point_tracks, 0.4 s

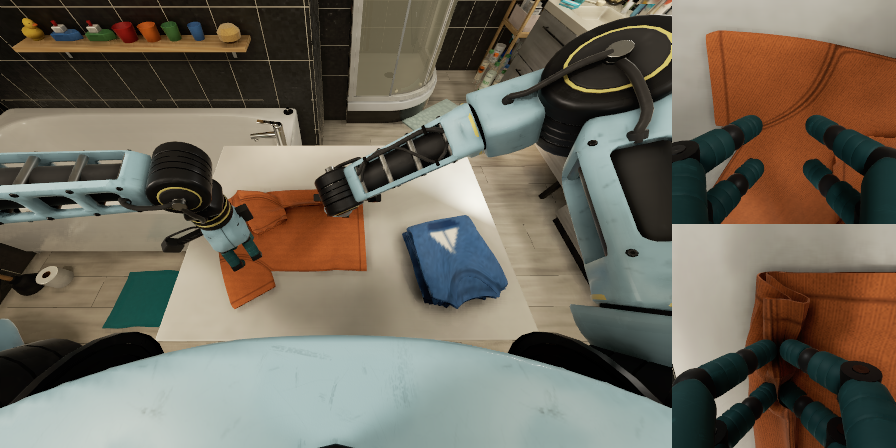R 5 -61 597, 0 -3 100, 0 100 3, 1, tips 19 -12 130, 19 5 131, -19 3 132, -19 -12 132. L -193 53 473, 0 50 87, -53 -73 42, 29, tips 19 23 131, 19 -23 131, -19 -23 131, -19 23 131. Base. Head 0 60. Camera 518, 0 -50 -87
0: (337.5, 196.5, 0.477)
1: (337.0, 196.3, 0.597)
2: (337.0, 204.3, 0.598)
3: (0.019, -0.012, 0.130)
4: (0.019, 0.005, 0.131)
5: (-0.019, 0.003, 0.132)
6: (-0.019, -0.012, 0.132)
10: (217.9, 218.8, 0.369)
11: (239.7, 239.1, 0.484)
12: (248.2, 257.4, 0.463)
13: (0.019, 0.023, 0.131)
14: (0.019, -0.023, 0.131)
15: (-0.019, -0.023, 0.131)
16: (-0.019, 0.023, 0.131)
base: (0.000, 0.000, 0.000)
head: (-0.001, 1.048)

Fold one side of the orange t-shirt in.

0: (337.5, 196.5, 0.477)
1: (337.0, 190.5, 0.596)
2: (337.1, 210.1, 0.598)
3: (0.019, -0.029, 0.131)
4: (0.019, 0.020, 0.131)
5: (-0.019, -0.038, 0.095)
6: (-0.019, 0.031, 0.099)
10: (218.0, 218.8, 0.369)
11: (239.7, 239.2, 0.484)
12: (248.2, 257.4, 0.463)
14: (0.019, -0.023, 0.132)
15: (-0.019, -0.023, 0.132)
